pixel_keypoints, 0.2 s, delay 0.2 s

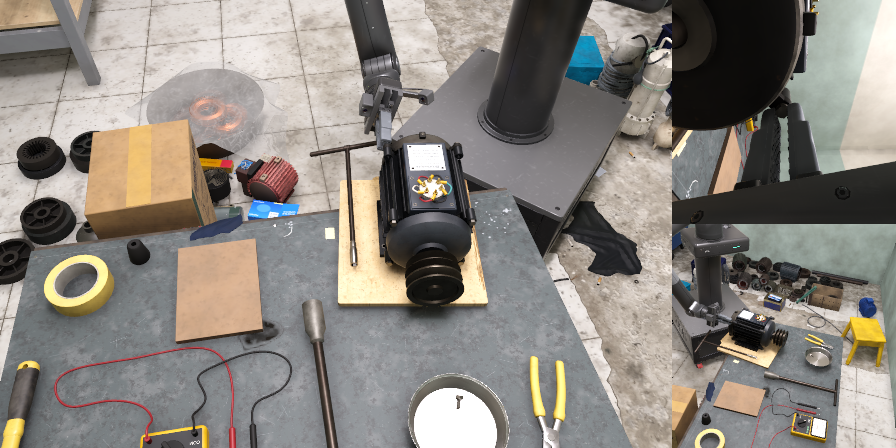R 90 -156 1036, -3 78 -63, 23 -61 -76, 9. Camera 871, -1 -62 -78

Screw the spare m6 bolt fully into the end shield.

R545314499539384500555363495
